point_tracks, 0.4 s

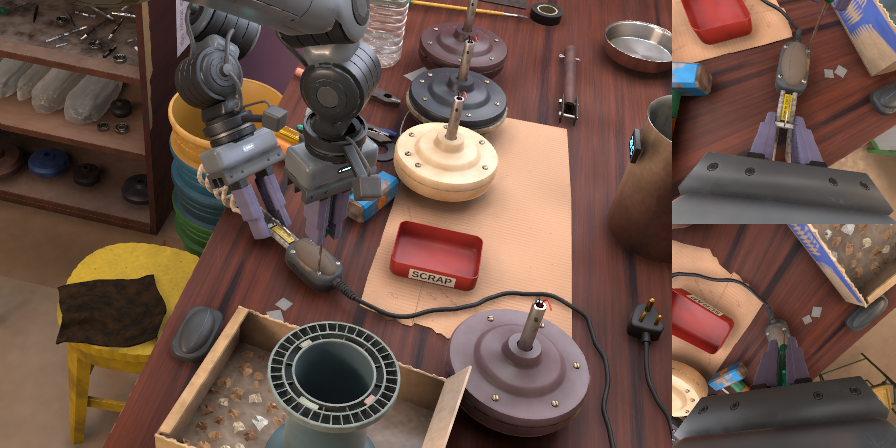R -15 5 1011, -10 74 67, -82 32 -47, 13. L -88 0 1135, 37 91 18, -73 41 -55, 25. Camera 782, 9 -74 -66
0: (332.1, 146.6, 0.931)
1: (333.9, 222.7, 1.018)
2: (311.2, 231.4, 1.003)
10: (234.4, 140.3, 1.113)
11: (256.1, 230.3, 1.123)
12: (282.1, 216.6, 1.148)

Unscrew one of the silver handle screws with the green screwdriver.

0: (331.0, 149.2, 0.932)
1: (323.0, 223.9, 1.019)
2: (321.2, 235.2, 1.004)
10: (234.7, 140.1, 1.113)
11: (263.5, 226.4, 1.130)
12: (275.2, 220.2, 1.141)
